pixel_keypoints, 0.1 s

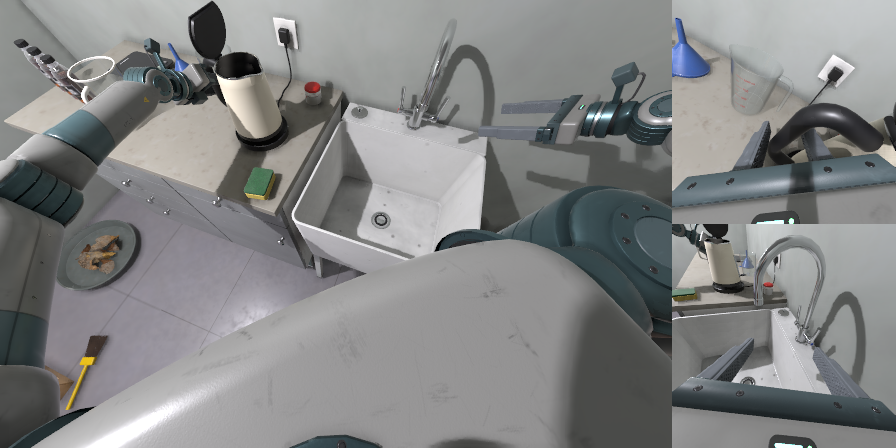R 413 -269 577, -61 -33 72, 71 -63 31, 110. L -363 -453 730, 27 -51 82, 86 -25 -44, 50. Camera 1474, 0 -45 -90

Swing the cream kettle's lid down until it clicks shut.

R719343499 L362296513397288513385304509
